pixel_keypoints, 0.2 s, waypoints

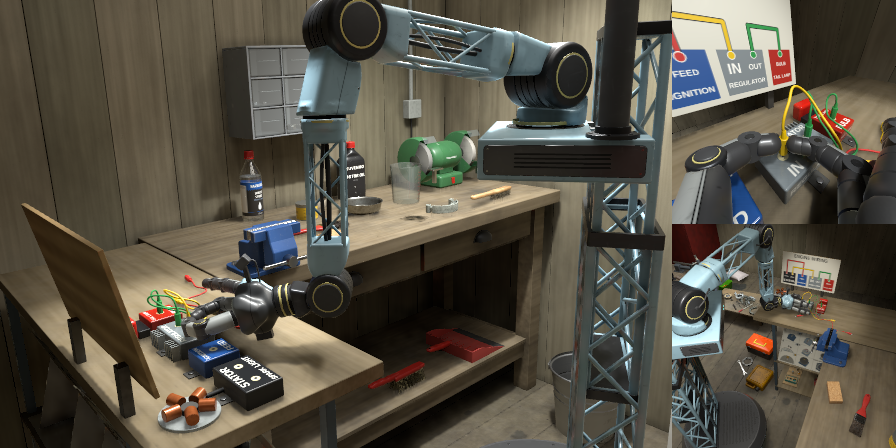R -279 183 1124, -97 22 13, 8 -23 97, 5, tips 0 -16 158, 30 123 158, 0 13 159, -30 123 158. Base. Camera 510, -4 -97 -25

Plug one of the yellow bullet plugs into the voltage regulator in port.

R412626501351649503354642498t500516488i500492506m500474481r500492506 B500500500
